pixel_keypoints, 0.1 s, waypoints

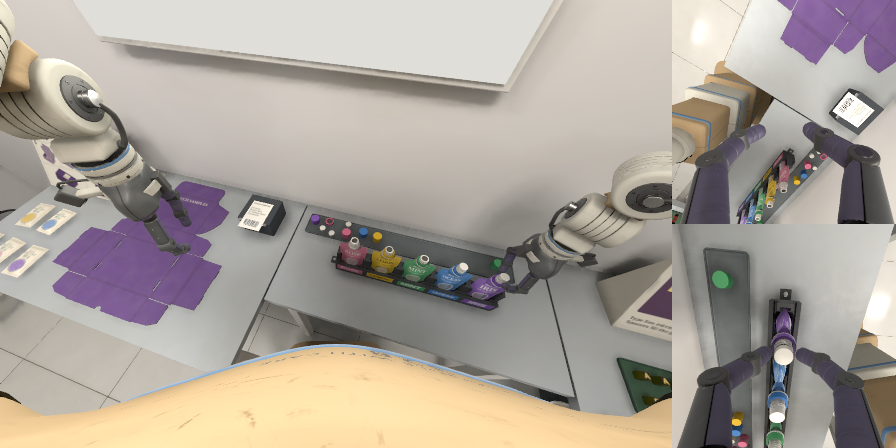R 413 128 545, 0 57 82, -24 79 -56, 25, tips 0 -21 146, 0 20 147. L -277 16 409, 0 57 82, -32 -78 54, 40, tips 0 29 146, 0 -28 146. Base. Head 0 55. Camera 684, 0 -57 -82

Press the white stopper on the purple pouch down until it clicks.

R705543500666562504669592496t500500500i500500500 L300443500349491503348534496t500501500i500499500 E503499
